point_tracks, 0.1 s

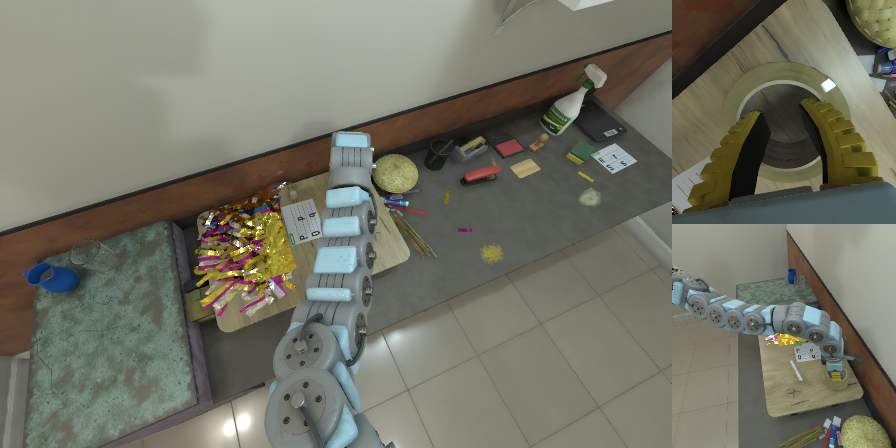R 32 -142 924, -1 22 98, 100 -1 1, 32. Base. Camera 1575, 0 -45 -89
0: (346.5, 164.5, 0.806)
1: (336.9, 179.9, 0.923)
2: (352.6, 179.8, 0.924)
base: (0.000, 0.000, 0.000)

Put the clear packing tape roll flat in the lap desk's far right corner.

0: (346.2, 166.6, 0.815)
1: (335.9, 181.3, 0.932)
2: (353.4, 181.1, 0.932)
base: (0.000, 0.000, -0.001)
